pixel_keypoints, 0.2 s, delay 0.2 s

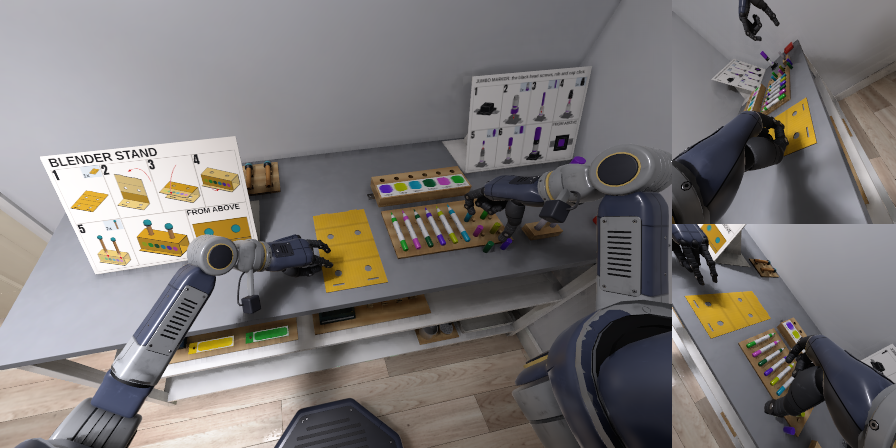R 312 -3 581, 0 63 77, -60 -62 51, 43, tips 15 4 126, 15 81 116, 6 43 75, -10 40 66, -22 39 60. L -67 115 657, 19 49 85, -89 44 -6, 0, tips 27 -76 98, 21 -102 125, 5 -40 64, -13 -113 120, -21 -38 54. Base. Head -11 51. Camera 647, 0 -63 -78

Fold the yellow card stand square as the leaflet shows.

R607439646603501641583489609t500511483i501492492m500500500r500500501l500500500 L455546521t500500500i500500500m500500500r500500500l500500500 E499500
